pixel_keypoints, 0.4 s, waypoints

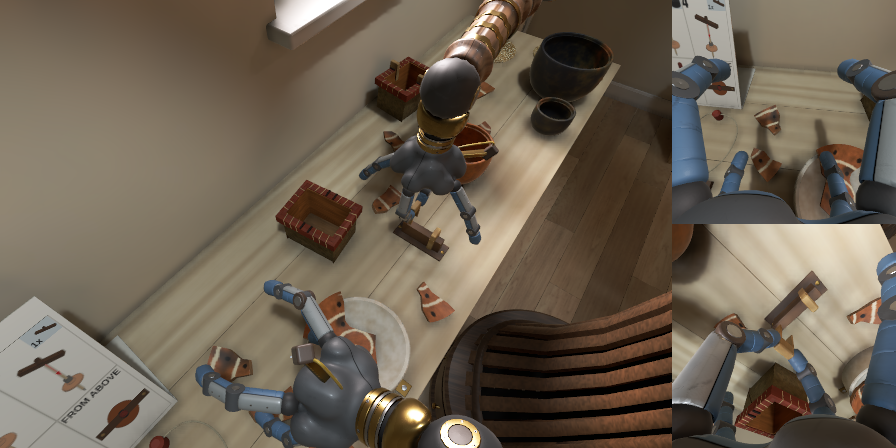R 166 -37 753, 1 55 83, -62 66 -43, 21, tips 0 -20 177, 132 0 168, 0 21 177, -132 0 168. L -95 186 517, -74 -12 66, 8 -99 -9, 170, tips 0 95 179, 95 0 179, 0 -95 179, -95 0 179. Base. Camera 720, -2 -55 -83

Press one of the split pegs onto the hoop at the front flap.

R555411411552468420545482426t500526482i488500507m500461470r513500507 L493746501438593500429788501t500500500i500500500m500500500r500500500 B500500500
